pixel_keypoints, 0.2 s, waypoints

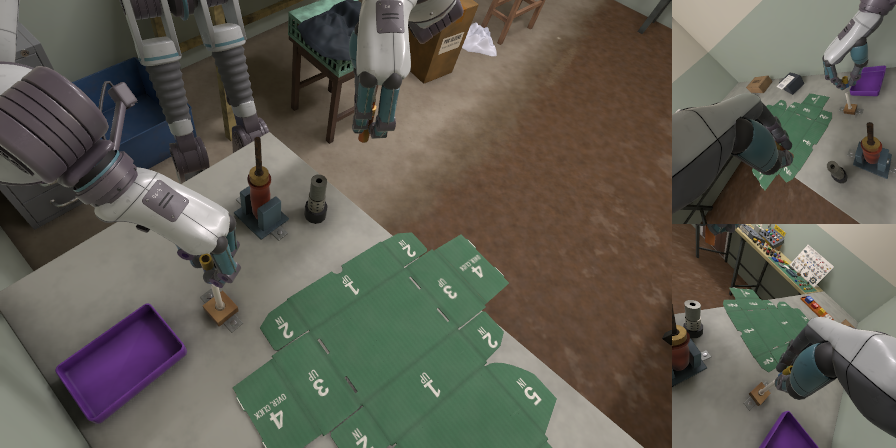R -175 51 590, -6 56 83, 94 32 -15, 5, tips 22 44 153, 30 70 155, 6 69 155. L 41 -153 629, -10 59 80, -12 -81 58, 4, tips 22 -44 153, 30 -66 154, 6 -71 154. Base. Camera 1491, 11 -55 -83

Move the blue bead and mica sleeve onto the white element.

R354500536367568529379575530t500505499i500496499m500497498 L542226500526335498528348502t499491496i500504498m500506497 B500500500
